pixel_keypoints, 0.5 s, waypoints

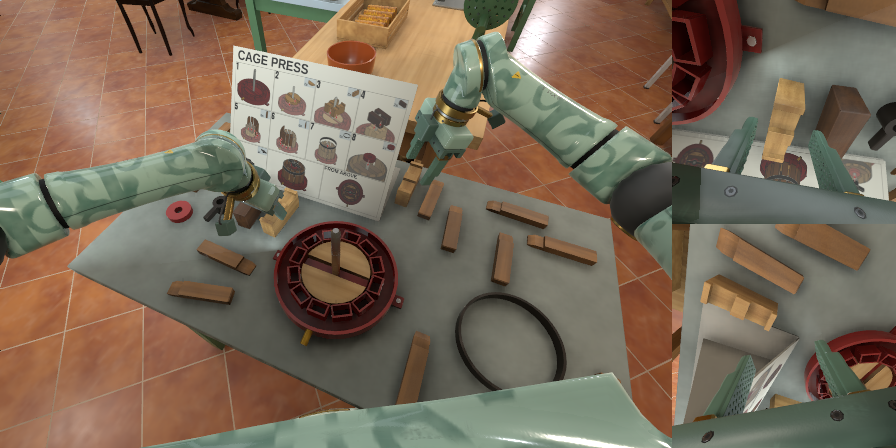R 172 -119 625, -21 57 79, 25 82 -52, 65. L -145 -34 656, 16 30 94, -89 -37 27, 56. Base. Camera 592, 0 -58 -82

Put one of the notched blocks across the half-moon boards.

R614347603585388593576421603 L408441500 B500500500
